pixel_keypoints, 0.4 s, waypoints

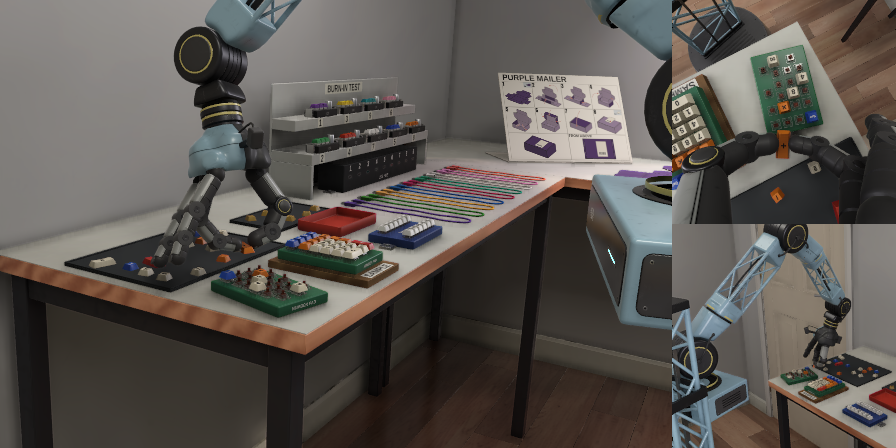R -129 33 1064, 19 98 -7, -86 13 -50, 10, tips 0 -18 158, 30 110 168, 0 15 161, -30 116 164. Camera 340, 4 -97 -24

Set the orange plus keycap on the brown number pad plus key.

R422424454451548460439552461t500502499i500500500m500497499r500501499
